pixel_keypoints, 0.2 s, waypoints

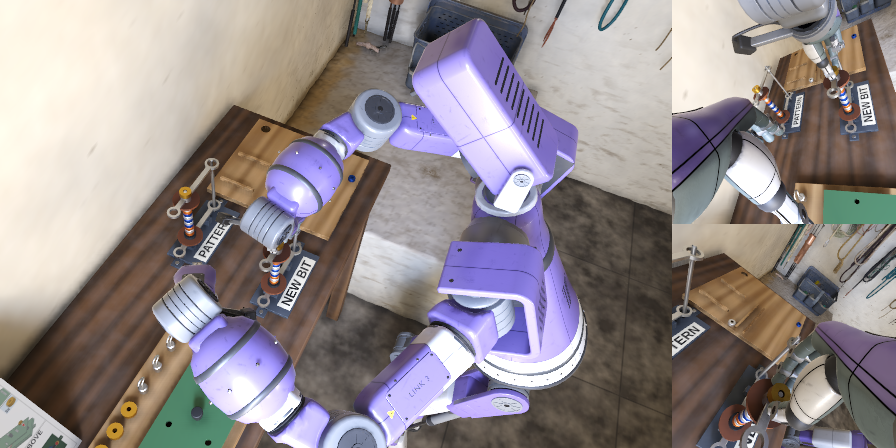R -118 35 1169, -13 60 79, 34 -72 61, 17, tips 15 28 124, 24 60 125, 6 61 125, -10 43 55. L -224 147 983, -13 61 78, 14 79 -59, 96, tips 15 12 123, 21 -106 124, 4 -106 125, -13 -107 122. Base. Camera 1156, 13 -61 -78

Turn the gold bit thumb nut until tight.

R445469500440531504444518496t502509498i499494498m500496498r500499501 L366570500 B500500500
